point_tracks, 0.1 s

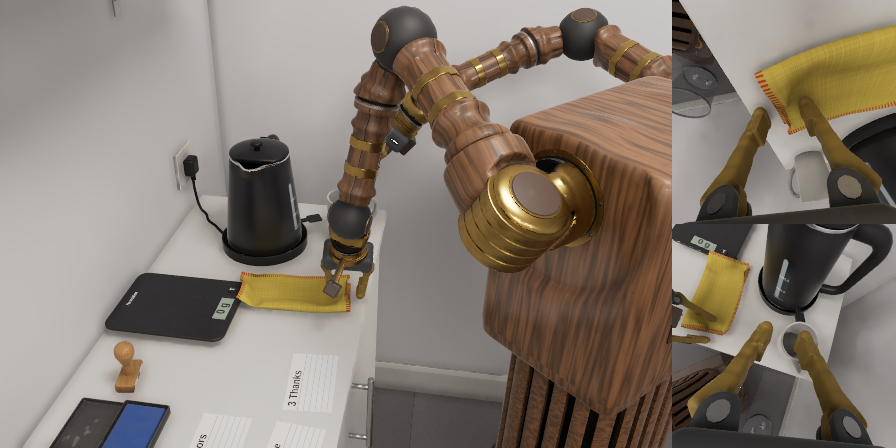R 41 -111 1310, -66 63 41, 4 -52 85, 29. L 20 120 1252, -1 62 78, -100 -7 4, 37. Camera 1503, 0 -85 -52
0: (398.3, 125.2, 1.261)
1: (355.6, 172.7, 1.289)
2: (355.9, 161.5, 1.331)
10: (347.3, 249.3, 1.158)
11: (330.3, 285.7, 1.253)
12: (360.6, 288.0, 1.251)

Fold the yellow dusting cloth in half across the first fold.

0: (398.2, 125.3, 1.261)
1: (355.5, 172.7, 1.289)
2: (355.8, 161.5, 1.331)
10: (346.6, 251.1, 1.160)
11: (331.9, 287.6, 1.255)
12: (357.4, 289.6, 1.253)
